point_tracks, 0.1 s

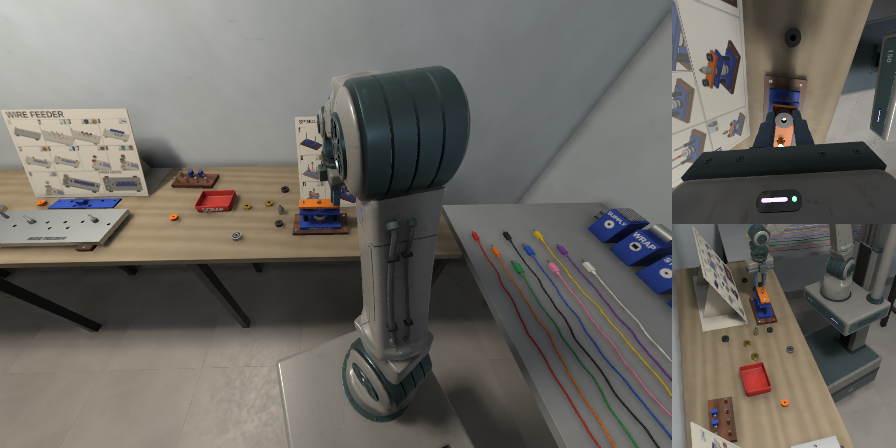R -2 -78 673, 0 68 73, 22 71 -66, 24. Camera 556, 0 -68 -73
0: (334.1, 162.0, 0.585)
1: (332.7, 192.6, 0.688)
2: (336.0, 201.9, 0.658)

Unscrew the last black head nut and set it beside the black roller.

0: (334.2, 162.0, 0.585)
1: (332.0, 195.6, 0.678)
2: (336.6, 198.8, 0.668)
